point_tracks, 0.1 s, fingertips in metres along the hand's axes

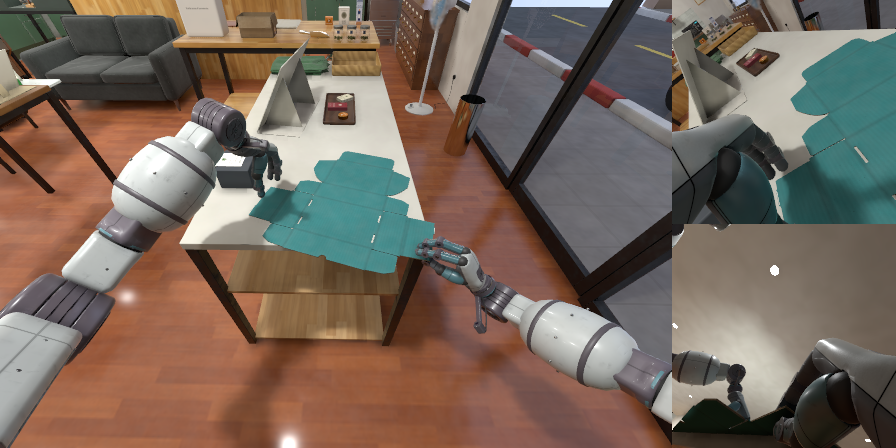R 229 78 700, -88 -29 36, -6 -70 -71, 0, tips 19 47 152, 26 64 154, 5 65 154. L -204 -124 796, -2 74 67, -26 65 -72, 71, tips 21 -12 153, 30 -103 155, 6 -103 155. Base. Head 0 47. Camera 1373, 0 -68 -73
0: (470.0, 268.6, 0.657)
1: (420.8, 254.8, 0.707)
2: (422.1, 250.1, 0.693)
3 thumb: (0.019, 0.047, 0.152)
4 index: (0.026, 0.064, 0.154)
5 middle: (0.005, 0.065, 0.154)
10: (260.5, 144.3, 0.715)
11: (260.2, 190.1, 0.764)
12: (273.6, 174.0, 0.829)
13 thumb: (0.021, -0.012, 0.153)
14 index: (0.030, -0.103, 0.155)
15 middle: (0.006, -0.103, 0.155)
base: (0.000, 0.000, 0.000)
head: (-0.002, 0.822)

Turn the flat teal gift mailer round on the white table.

0: (469.9, 268.5, 0.657)
1: (420.7, 254.9, 0.708)
2: (422.0, 250.2, 0.693)
3 thumb: (0.024, 0.073, 0.142)
4 index: (0.029, 0.045, 0.145)
5 middle: (0.006, 0.056, 0.150)
10: (269.9, 145.7, 0.751)
11: (268.1, 189.2, 0.800)
12: (281.8, 174.0, 0.864)
13 thumb: (0.022, -0.012, 0.154)
15 middle: (0.005, -0.103, 0.155)
head: (-0.004, 0.821)
